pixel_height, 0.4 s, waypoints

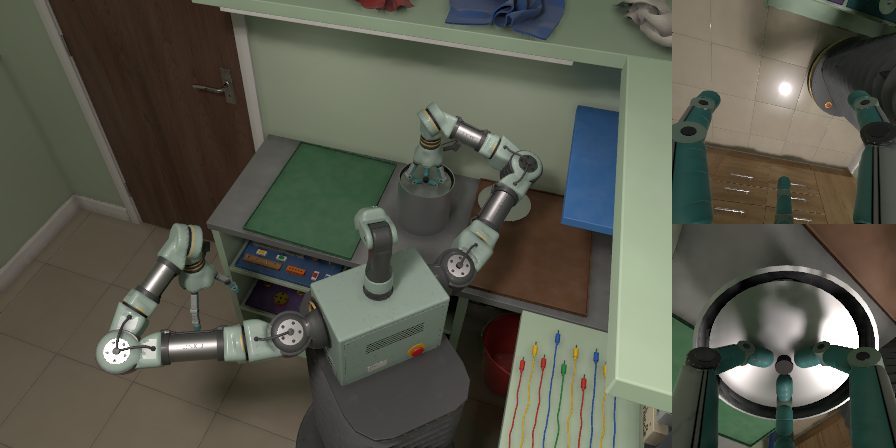R 240 1188 1261, 0 100 0, -21 0 -98, 25, tips 0 -21 132, 18 10 131, -17 10 131. L -383 1209 847, 0 100 0, 92 0 40, 142, tips 0 82 147, 71 -41 147, -71 -41 147. Base. Camera 1351, -2 74 68, 100 3 0

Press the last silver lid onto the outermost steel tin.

R427170198500500500502t500500500i501501501m498500501 L205299142
